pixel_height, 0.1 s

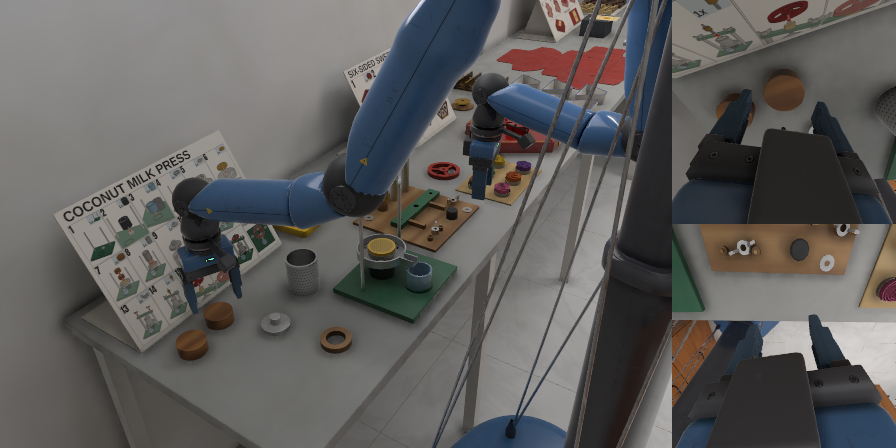R 294 661 1172, 0 100 0, 41 0 91, 61. L -276 728 899, 0 100 0, 89 0 47, 78. Base. Camera 788, -3 54 84, 100 6 0

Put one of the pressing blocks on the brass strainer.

R481186127 L215299054 B500500500
